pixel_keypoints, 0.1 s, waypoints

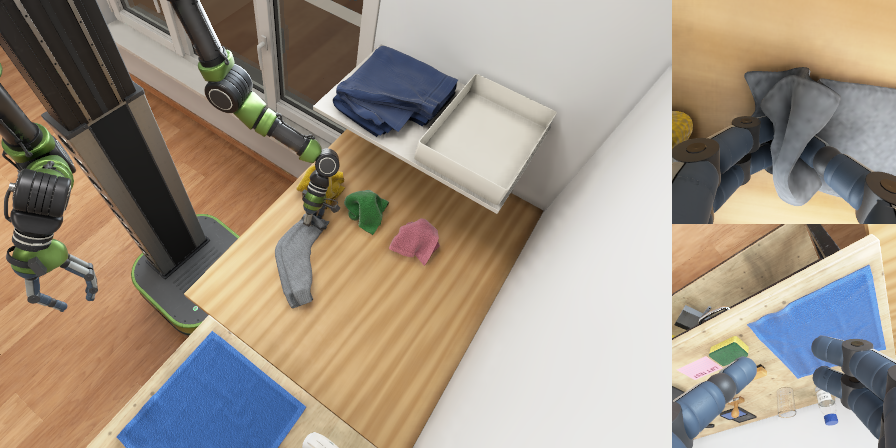R -528 149 861, 20 77 61, 86 -43 27, 37, tips 0 -27 146, 12 27 146, -12 27 146. L -72 -16 1434, -5 52 85, -50 72 -47, 7, tips 0 15 146, 12 -7 148, -12 -11 147. Base. Camera 1241, 5 -52 -85

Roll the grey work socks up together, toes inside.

R203543501224620499256597501t500500500i500500500m500500500 L478461503477495504479489501t500501499i500507499m500507500 B500499500
